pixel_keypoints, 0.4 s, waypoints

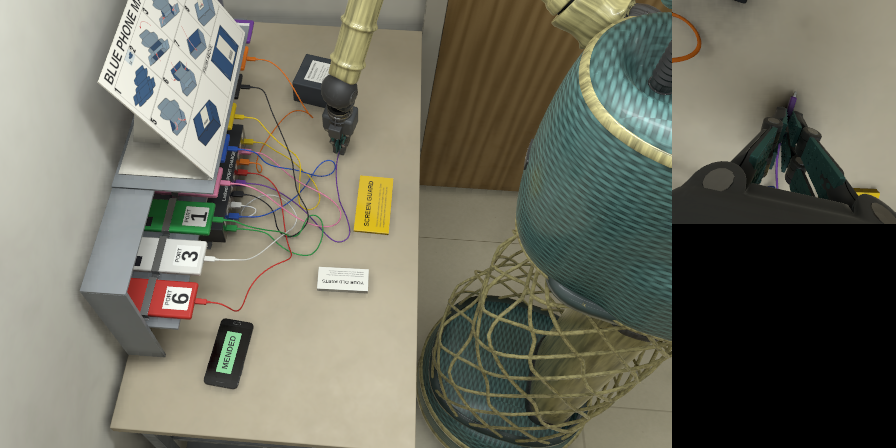R 14 -216 1750, 3 44 90, 94 29 -17, 6. Base. Camera 1396, 0 -52 -85

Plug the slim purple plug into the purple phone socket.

R500259450496305451503304455
